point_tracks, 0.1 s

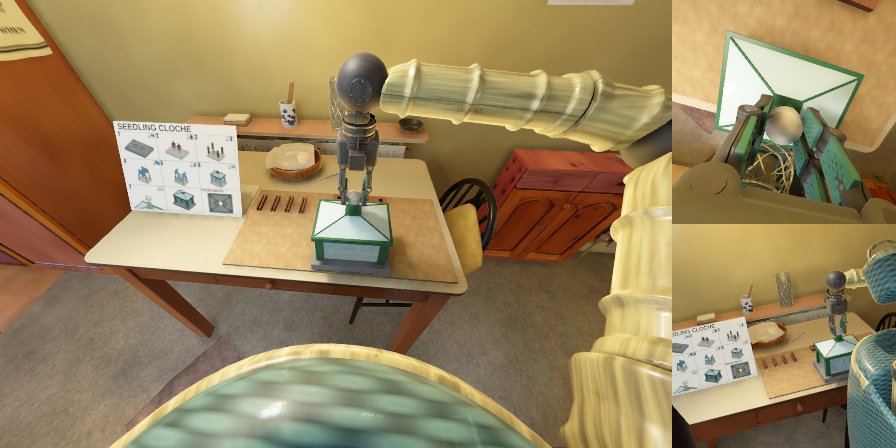R 44 -73 541, 0 69 72, 100 6 -6, 35. Camera 1320, 0 -70 -72
0: (356.7, 145.9, 0.455)
1: (342.1, 192.1, 0.543)
2: (364.7, 193.3, 0.540)

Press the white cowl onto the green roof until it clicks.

0: (356.5, 149.6, 0.461)
1: (349.3, 195.1, 0.548)
2: (357.5, 195.5, 0.547)
